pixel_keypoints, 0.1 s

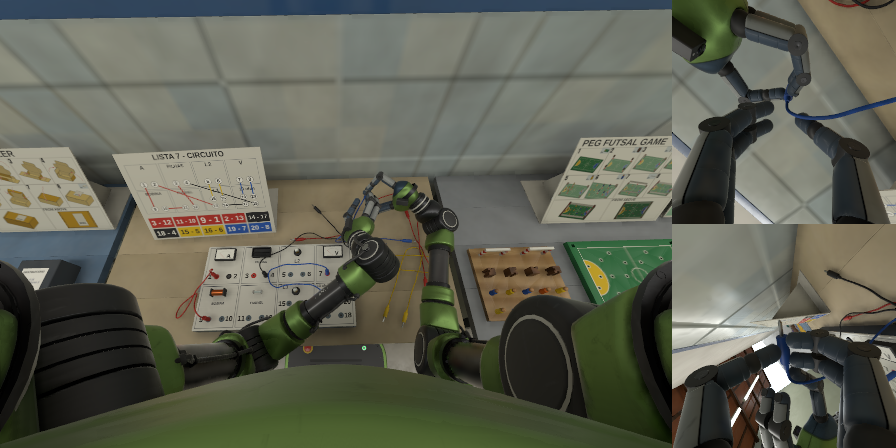R 87 -96 779, -93 -15 33, 4 86 51, 6, tips 0 -11 128, 12 11 130, -12 12 130. L 75 -68 732, 17 -76 63, -71 35 61, 23, tips 0 21 146, 12 -19 147, -12 -19 147. Base. Head 0 62. Camera 825, 0 -47 -88

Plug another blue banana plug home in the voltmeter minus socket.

R567467515529447502528454496t500504497i500496498m500497498 L518510512519465508533458505t500500500i500500500m500500500 B500500500
